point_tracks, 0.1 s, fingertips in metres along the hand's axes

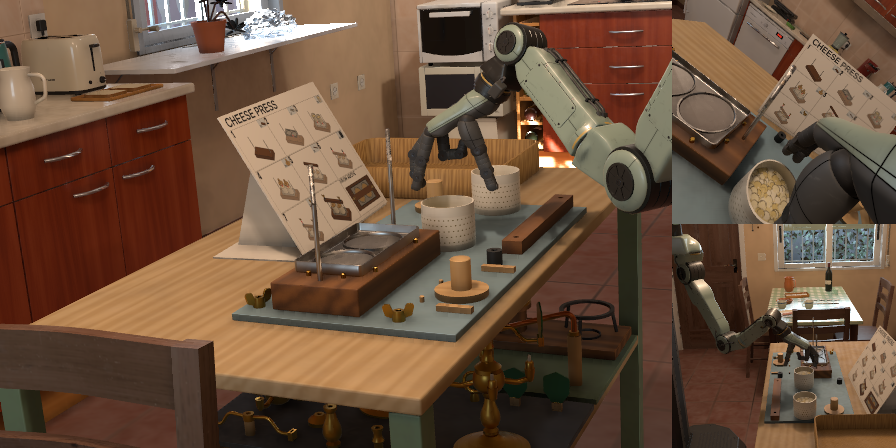R 207 -75 1963, 8 96 25, -90 -4 44, 115, tips 19 -12 148, 30 124 150, 8 124 150, -14 48 80. Base. Camera 574, -8 -96 -25
0: (449.5, 112.4, 1.933)
1: (490.2, 181.0, 1.933)
2: (417.5, 179.1, 1.993)
3 thumb: (0.019, -0.012, 0.148)
4 index: (0.030, 0.124, 0.150)
5 middle: (0.008, 0.124, 0.150)
6 ring: (-0.014, 0.048, 0.080)
base: (0.000, 0.000, 0.000)

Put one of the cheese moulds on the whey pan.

0: (442.2, 113.2, 1.942)
1: (482.4, 181.4, 1.944)
2: (410.7, 179.7, 2.002)
3 thumb: (0.019, -0.010, 0.148)
4 index: (0.031, 0.122, 0.150)
5 middle: (0.008, 0.123, 0.150)
